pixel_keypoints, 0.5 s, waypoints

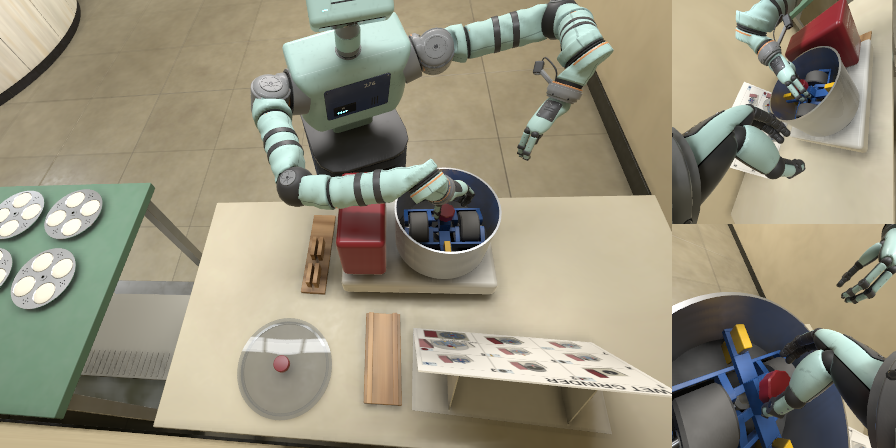R 279 -44 904, 13 52 84, 90 -43 13, 62, tips 4 -3 103, 18 72 105, 3 71 105. L 441 -175 844, 17 55 82, 67 -68 31, 37, tips 13 -14 104, 18 -64 105, 3 -64 106. Base. Camera 985, -13 -52 -84

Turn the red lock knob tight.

R610448476591503480617483478t509510502i500500500m500500500 L706319501699370502684396500t500500500i500500500m500501500 B499500501
